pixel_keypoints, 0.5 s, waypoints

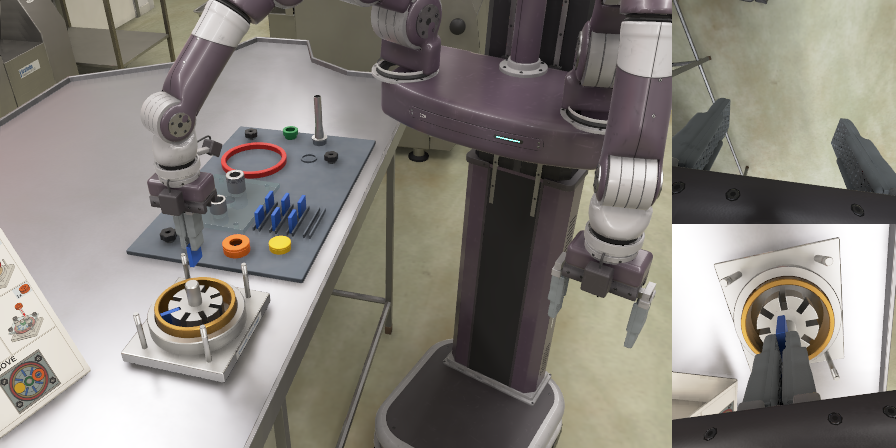R -241 26 1114, 3 83 56, 96 14 -26, 7. L 353 132 917, 3 82 57, 80 31 -51, 94. Base. Camera 1630, -3 -83 -56

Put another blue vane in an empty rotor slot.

R344429500351520499362523500 L772538500 B564524500
